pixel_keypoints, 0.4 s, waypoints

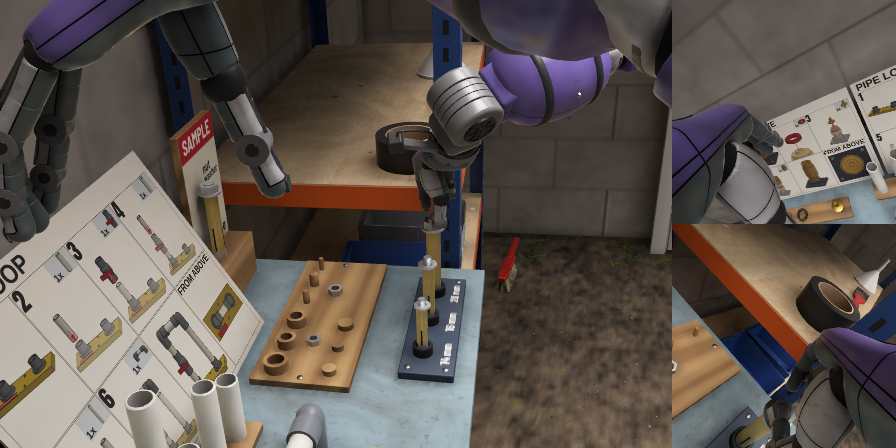R 132 -7 1039, 6 89 46, -11 -45 89, 18, tips 17 24 106, 17 69 107, 7 44 74, -10 40 66. L -91 -19 378, 7 89 45, 99 -10 3, 96, tips 15 12 123, 21 -106 124, 4 -106 125, -13 -107 122. Base. Camera 597, -7 -89 -45

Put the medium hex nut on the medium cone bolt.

R493456553499576553498556551t500500500i500500500m500500501r500500501 L269104501 B500500500
